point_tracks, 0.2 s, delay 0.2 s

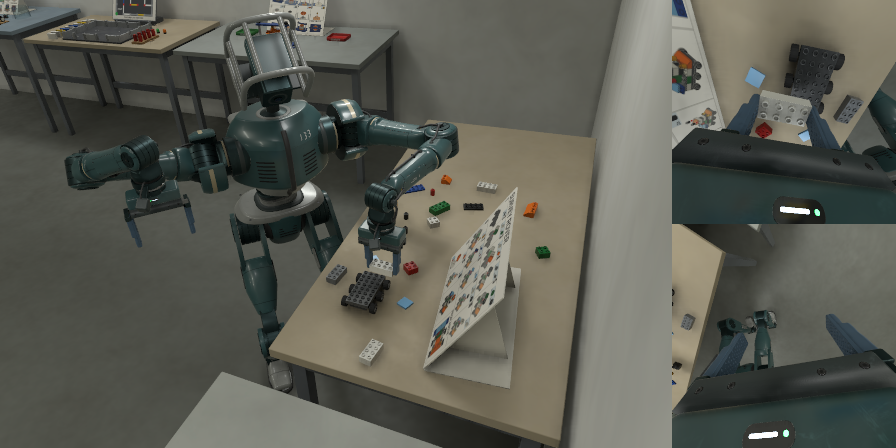R -391 23 1218, 7 82 57, -93 26 -25, 110. L 121 108 1366, 8 81 58, -88 -22 43, 63. Base. Camera 996, -7 -81 -58
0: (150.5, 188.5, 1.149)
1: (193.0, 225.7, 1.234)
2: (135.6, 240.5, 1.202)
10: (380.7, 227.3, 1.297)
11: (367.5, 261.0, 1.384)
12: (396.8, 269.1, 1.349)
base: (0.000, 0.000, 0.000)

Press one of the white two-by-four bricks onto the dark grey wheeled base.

0: (150.4, 188.4, 1.149)
1: (193.0, 225.6, 1.234)
2: (135.6, 240.4, 1.202)
10: (355.8, 251.1, 1.297)
11: (345.5, 284.3, 1.380)
12: (371.4, 291.0, 1.351)
